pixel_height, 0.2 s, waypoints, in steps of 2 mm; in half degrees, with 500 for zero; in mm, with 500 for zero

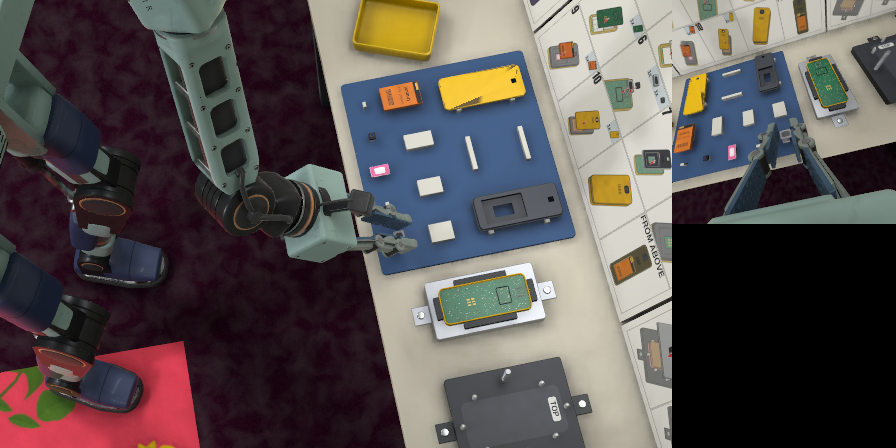R 27 1321 484, 63 77 12, 19 0 -98, 20. Camera 2194, -4 94 35, 100 4 0

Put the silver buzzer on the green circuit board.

R422241444500500500497
